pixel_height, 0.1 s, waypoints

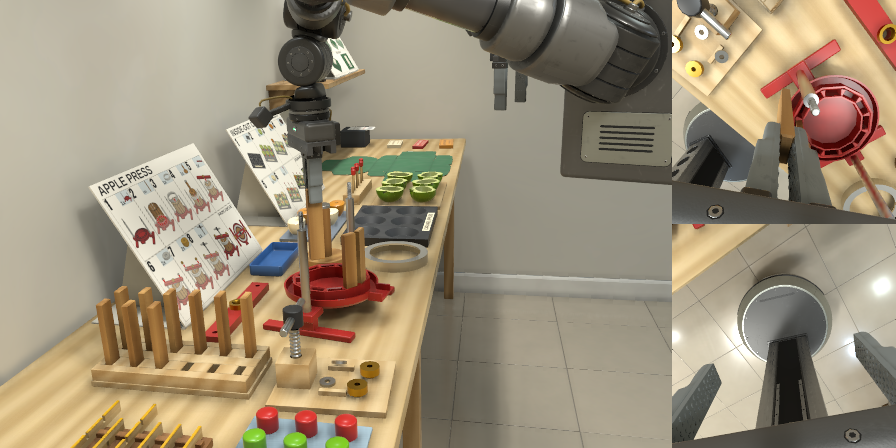R 318 146 1217, 0 100 0, 53 0 85, 110. L -48 256 1007, 0 100 0, -33 0 94, 9. Base. Camera 511, -1 29 96, 100 5 0

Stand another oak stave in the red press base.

R510099365 L328208215501524500491
